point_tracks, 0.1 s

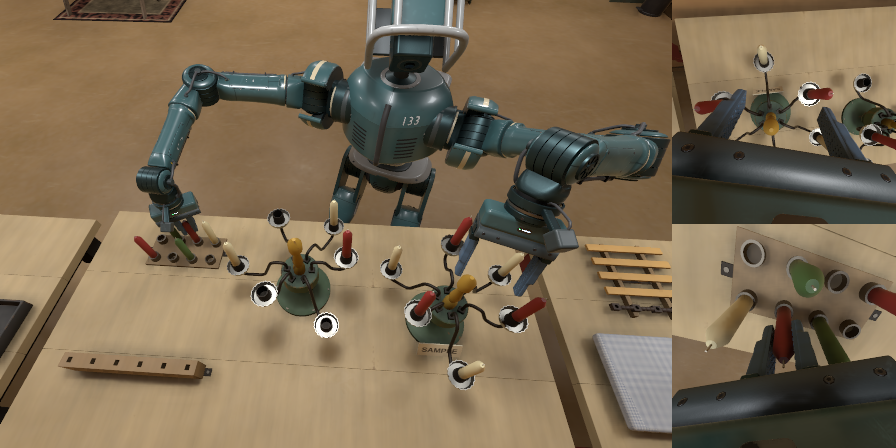R -427 14 899, -1 56 83, -90 36 -25, 19. L 251 87 505, -17 83 53, -93 -31 19, 85. Base. Camera 846, 1 -56 -83
0: (170.5, 202.5, 0.800)
1: (195.1, 225.4, 0.904)
2: (181.4, 230.3, 0.894)
10: (525.2, 213.9, 0.441)
11: (456.5, 265.2, 0.515)
12: (522.1, 287.3, 0.495)
base: (0.000, 0.000, 0.000)

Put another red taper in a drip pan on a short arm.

0: (170.8, 203.0, 0.801)
1: (192.0, 227.0, 0.903)
2: (185.1, 229.5, 0.898)
10: (525.1, 214.2, 0.441)
11: (456.4, 265.4, 0.515)
12: (522.0, 287.5, 0.495)
